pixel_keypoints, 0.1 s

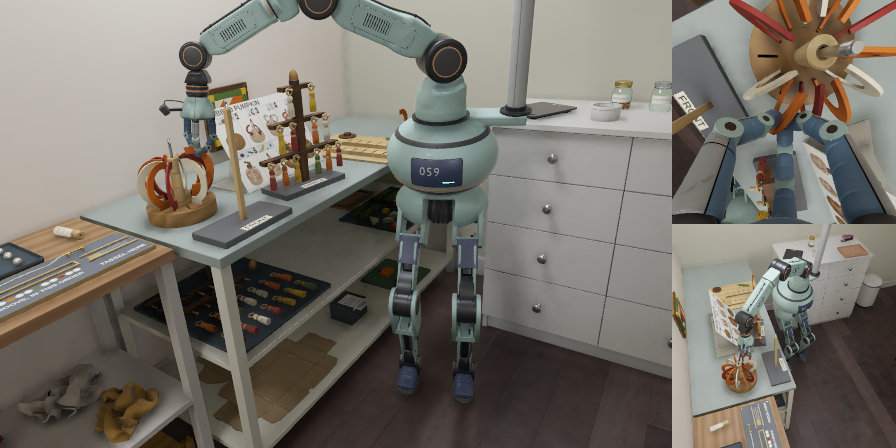R -380 -203 1383, -6 94 34, -7 -34 94, 0, tips 0 -11 147, 5 4 145, -5 4 145. Base. Camera 1283, -7 -91 -40

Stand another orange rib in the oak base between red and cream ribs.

R362327502363393498365390504t500518489i482487487m518488485
